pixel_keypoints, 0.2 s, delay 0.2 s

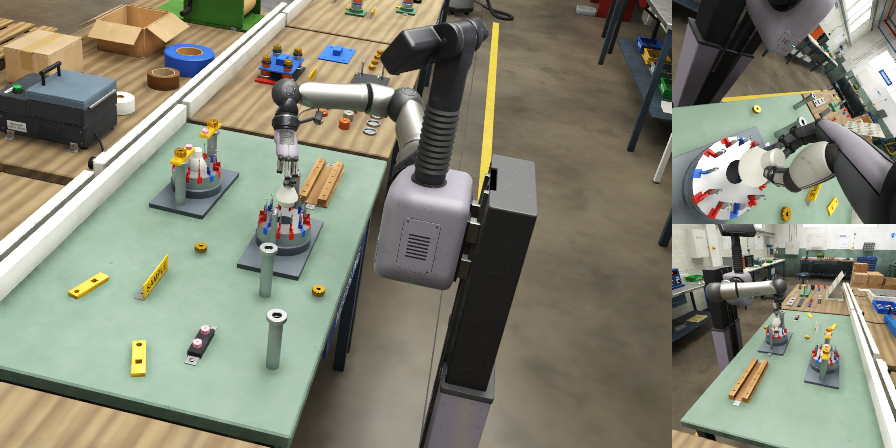R -113 -107 1748, -12 85 51, 13 52 -84, 20, tips 13 23 104, 20 55 105, 5 54 105, -9 36 47. Base. Camera 1000, 11 -85 -51

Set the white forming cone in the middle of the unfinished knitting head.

R454384511450448507451455515t501511497i498493498m500495499r500500500 B500500500
